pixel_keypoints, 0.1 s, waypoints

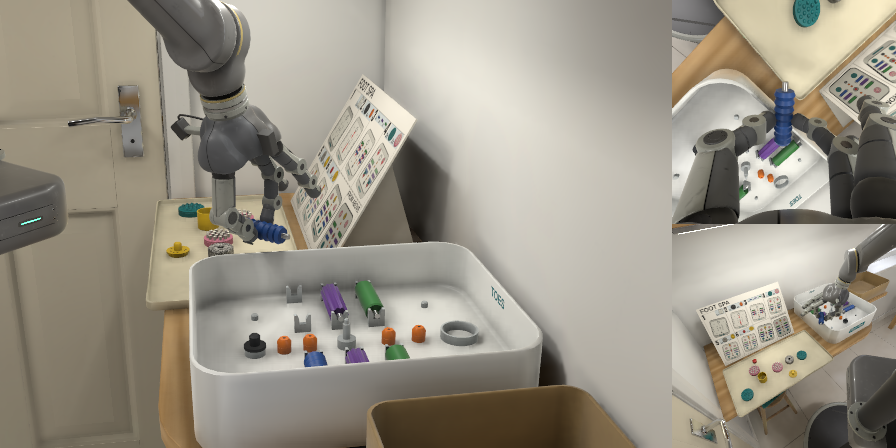R -111 -5 1161, 16 81 57, 53 -56 64, 19, tips 0 -22 176, 30 99 175, 0 20 178, -30 99 175. Base. Camera 539, 0 -94 -34

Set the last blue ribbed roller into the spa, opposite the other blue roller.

R419396469439518468454506454t500509497i500500500m500485495r500500500 B500500500
